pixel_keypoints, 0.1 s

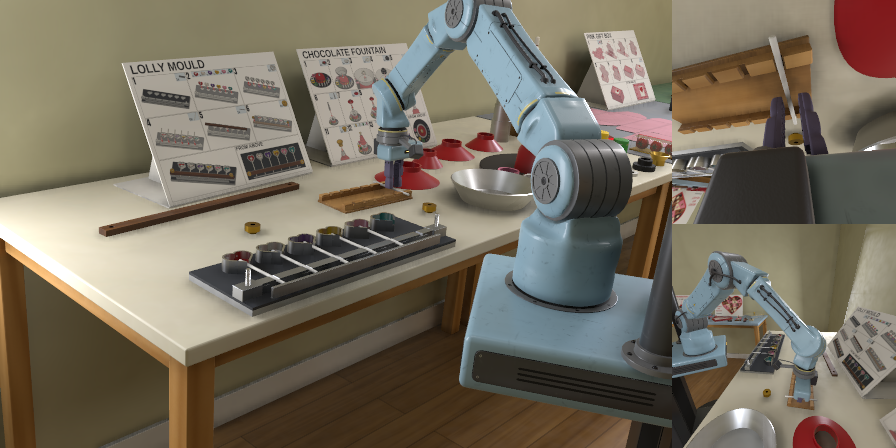R 121 -91 1722, -1 96 27, 75 -17 64, 15. Base. Camera 1303, 7 -94 -34

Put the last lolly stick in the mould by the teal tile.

R556359502549442502560438502 B500500500
